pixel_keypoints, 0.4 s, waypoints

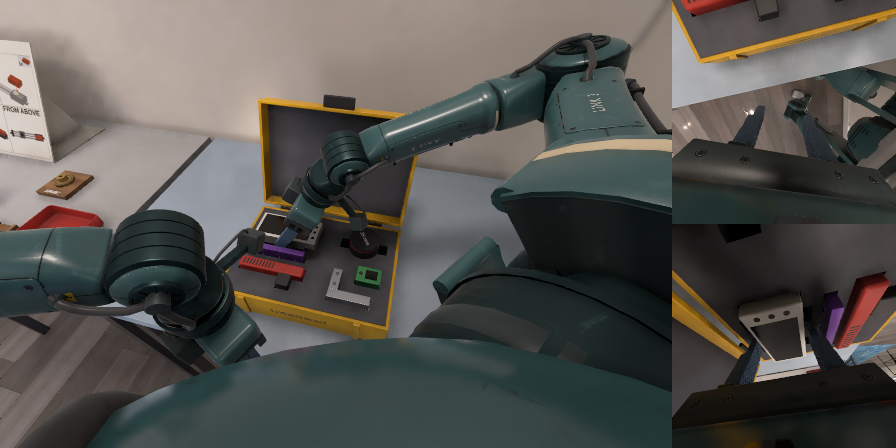R -91 6 561, -50 48 73, -24 73 -64, 66. L -131 162 380, 2 65 76, 77 47 -42, 52. Base. Head -40 49. Camera 504, 0 -66 -75

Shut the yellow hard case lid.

R486350368457410386453466350 L213694340 B500500500 E501500
